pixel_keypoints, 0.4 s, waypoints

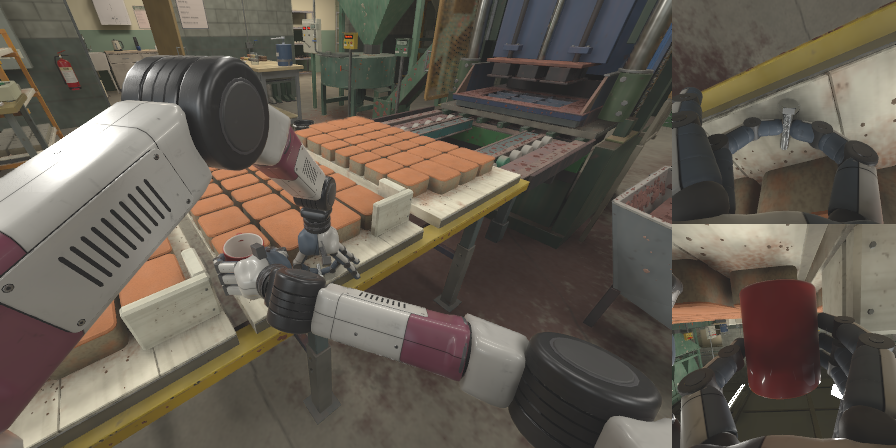R -183 75 578, -55 -12 82, -80 33 -49, 71, tips 0 -47 145, 23 40 147, 0 42 147, -23 41 147. L -38 126 706, 2 82 57, -98 11 -13, 5, tips 0 14 128, 23 -88 140, 0 -8 130, -23 -98 134. Camera 1284, 0 -82 -57

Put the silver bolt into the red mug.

R430576497428541492392564505t500533494i500482498m500482498r500482498 L480508486480568488487566486t500496498i500507504m500508496r500509506
